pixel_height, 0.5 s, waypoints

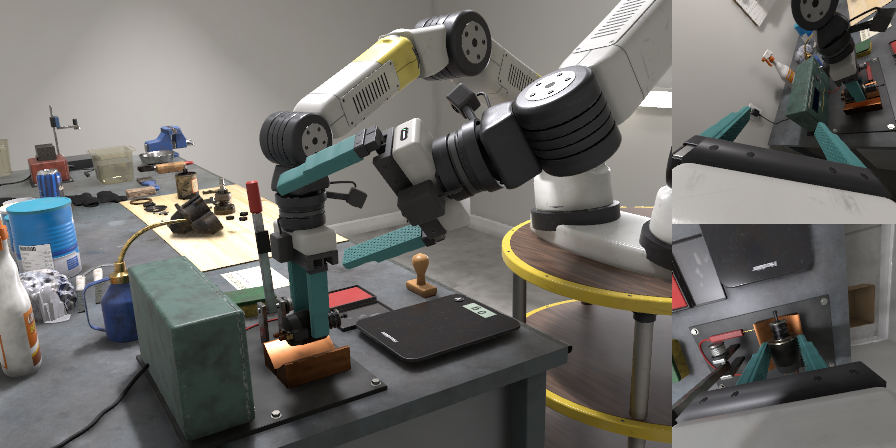R -60 389 886, 0 100 0, 47 0 -89, 47. L -25 186 682, -85 39 35, 50 80 33, 110. Camera 470, -2 27 96, 100 6 0

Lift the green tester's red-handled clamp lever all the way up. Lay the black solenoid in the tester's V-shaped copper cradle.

R309321079500500500490 L322219284500500500500
